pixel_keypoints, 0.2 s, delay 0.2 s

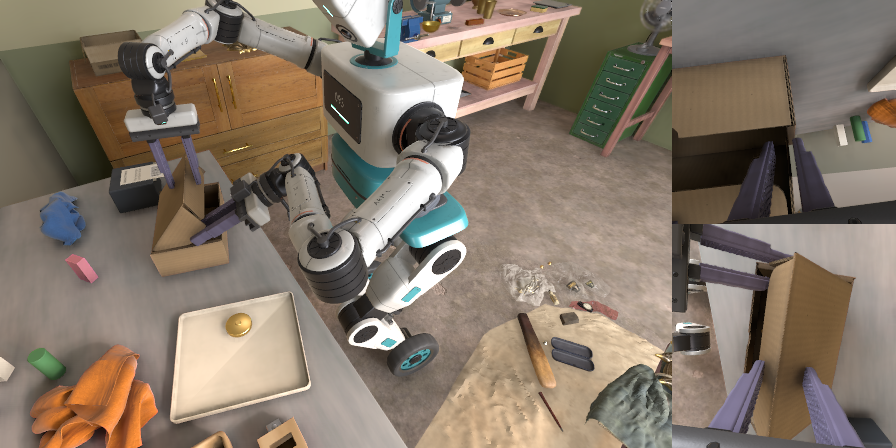R -349 -102 806, 0 74 67, -96 18 -20, 47. L -302 22 766, -85 51 12, 29 66 -69, 22. Base. Camera 1374, -1 -74 -67

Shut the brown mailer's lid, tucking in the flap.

R332362501363430500335436502 L419467472378528482377505489 B500500500
